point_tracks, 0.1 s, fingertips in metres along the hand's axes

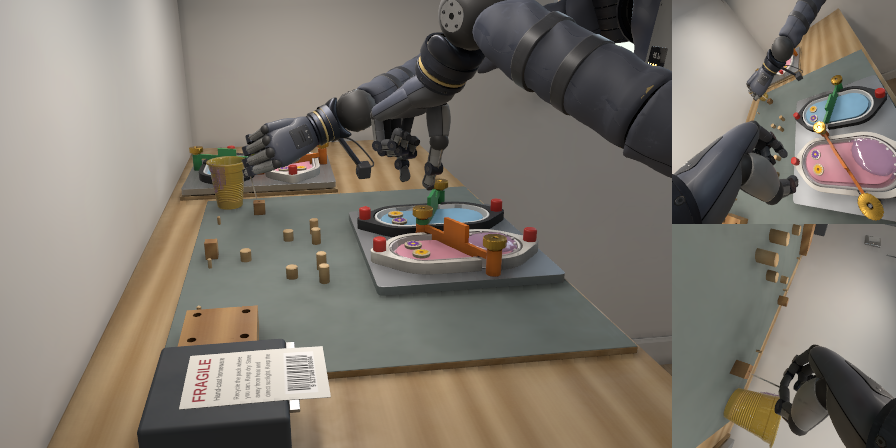R -158 -92 1102, -85 33 42, -33 28 -90, 0, tips 17 39 106, 19 51 108, 6 44 69, -10 41 61, -21 40 55. L 102 -62 801, 3 94 33, 55 26 -79, 17, tips 15 -24 124, 15 -69 125, 6 -43 74, -10 -40 66, -21 -39 60. Base. Camera 360, -3 -94 -33
0: (301.3, 143.9, 1.052)
1: (247.1, 169.2, 1.111)
2: (241.8, 171.6, 1.093)
3 thumb: (0.017, 0.039, 0.106)
4 index: (0.019, 0.051, 0.108)
5 middle: (0.006, 0.044, 0.069)
6 ring: (-0.010, 0.041, 0.061)
7 little: (-0.021, 0.040, 0.055)
10: (416.9, 77.0, 0.761)
11: (425.0, 176.8, 0.786)
12: (405.9, 170.9, 0.816)
13 thumb: (0.015, -0.024, 0.124)
14 index: (0.015, -0.069, 0.125)
15 middle: (0.006, -0.043, 0.074)
16 ring: (-0.010, -0.040, 0.066)
17 little: (-0.021, -0.039, 0.060)
base: (0.000, 0.000, 0.000)

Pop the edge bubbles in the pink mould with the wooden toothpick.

0: (299.9, 126.3, 1.043)
1: (245.4, 152.7, 1.102)
2: (240.0, 154.9, 1.084)
3 thumb: (0.018, 0.041, 0.105)
4 index: (0.020, 0.049, 0.106)
10: (417.0, 77.0, 0.761)
11: (425.0, 176.7, 0.786)
12: (406.0, 170.8, 0.816)
17 little: (-0.021, -0.039, 0.059)
